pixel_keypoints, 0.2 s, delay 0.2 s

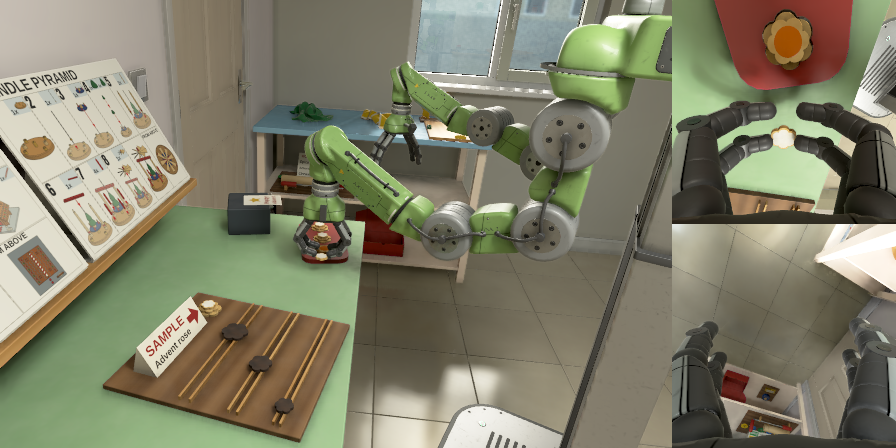R 188 -200 1544, -6 91 41, -92 11 -37, 126, tips 18 -74 147, 18 74 147, -18 74 147, -18 -74 147. L -32 70 1129, -6 92 40, 100 7 -2, 17, tips 19 18 130, 18 -15 129, -18 -18 131, -18 18 131. Base. Camera 566, 5 -91 -41

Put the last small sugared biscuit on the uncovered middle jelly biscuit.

R562348500578402500538406500i500500500m500500500r500500500 L490455569493524568481523565t500500500i500500500m500504499r500496499 B500500500
